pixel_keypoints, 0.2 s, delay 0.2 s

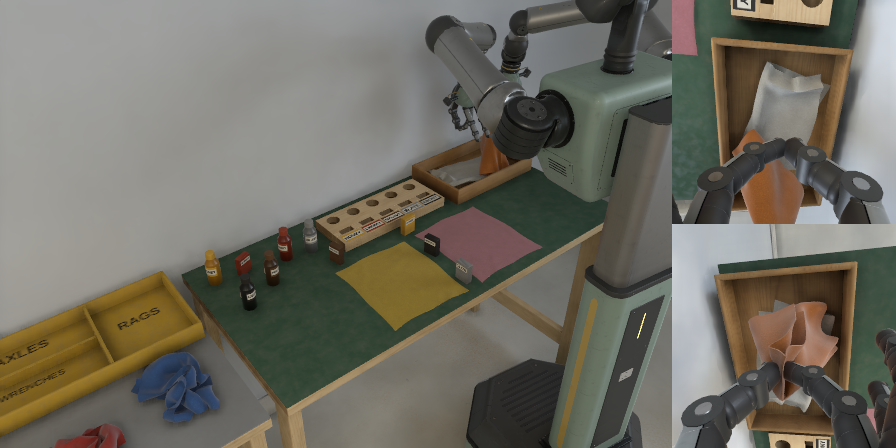R 560 -387 2020, -2 76 65, 57 54 -62, 0, tips 0 -11 146, 23 78 145, 0 5 147, -23 77 145. L 402 -319 1934, -2 76 64, -57 -54 62, 0, tips 0 8 145, 23 -102 130, 0 -4 146, -23 -102 130. Base. Camera 1083, -6 -82 -57

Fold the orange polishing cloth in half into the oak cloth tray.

R670280501t500535477i500500500m500453459r500501500 L628303501t500494496i500511509m500510495r500512509 B500500500
